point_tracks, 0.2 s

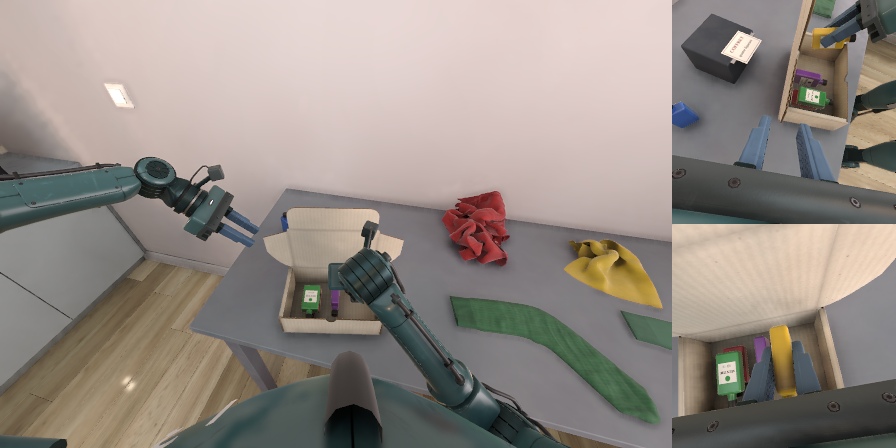R 43 120 540, 1 23 97, 100 0 -1, 19. L -195 26 548, 70 53 48, -2 68 -73, 30. Base. Head 3 42. Camera 571, 0 -74 -67
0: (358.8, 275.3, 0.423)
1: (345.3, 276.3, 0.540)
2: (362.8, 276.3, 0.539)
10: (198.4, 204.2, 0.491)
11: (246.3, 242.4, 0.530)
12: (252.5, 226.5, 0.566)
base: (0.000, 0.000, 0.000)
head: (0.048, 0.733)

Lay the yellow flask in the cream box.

0: (360.0, 280.4, 0.447)
1: (348.4, 280.2, 0.564)
2: (363.1, 280.4, 0.563)
10: (198.3, 204.1, 0.491)
11: (246.1, 242.3, 0.530)
12: (252.3, 226.4, 0.566)
head: (0.050, 0.733)
